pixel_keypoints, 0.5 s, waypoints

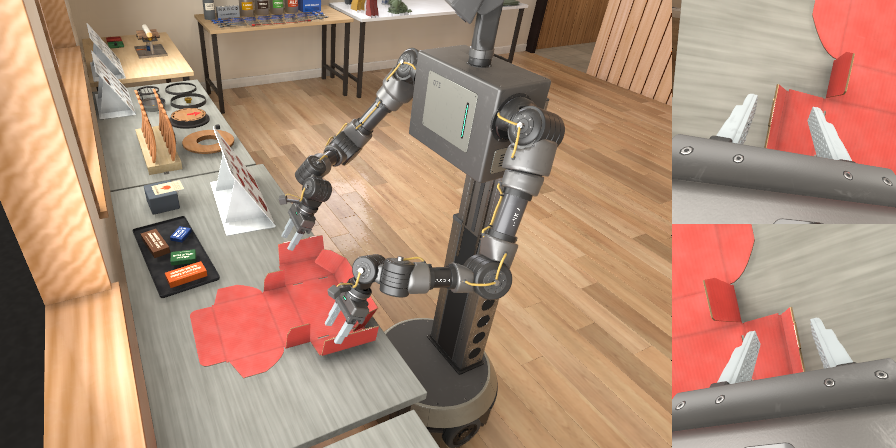R -159 55 1669, -47 79 38, -36 -57 74, 60. L -4 287 1343, -44 83 34, -36 -51 78, 60. Base. Camera 1125, 3 -82 -57

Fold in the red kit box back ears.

R458508450447562459443546450 L486585535467624533474645549 B500500500
